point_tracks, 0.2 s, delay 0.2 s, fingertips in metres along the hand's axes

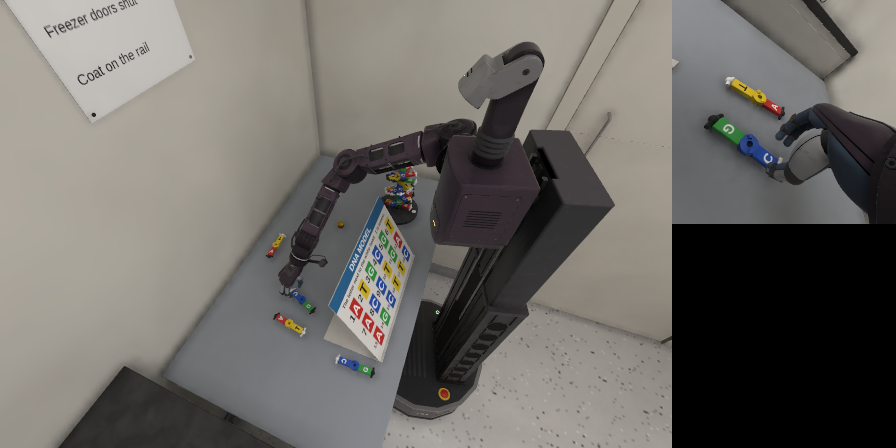R -142 224 1067, 5 65 76, -71 56 -43, 30, tips 13 18 104, 20 60 106, 5 61 105, -8 34 55, -18 33 50. Base. Camera 1752, -5 -65 -76
0: (287.7, 269.5, 0.976)
1: (299.0, 283.8, 1.077)
2: (287.8, 293.3, 1.056)
3 thumb: (0.013, 0.018, 0.104)
4 index: (0.020, 0.060, 0.106)
5 middle: (0.005, 0.061, 0.105)
6 ring: (-0.008, 0.034, 0.055)
7 little: (-0.018, 0.033, 0.050)
base: (0.000, 0.000, 0.000)

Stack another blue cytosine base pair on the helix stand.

0: (289.1, 275.0, 1.000)
1: (300.1, 288.4, 1.102)
2: (289.0, 297.9, 1.080)
6 ring: (-0.009, 0.033, 0.055)
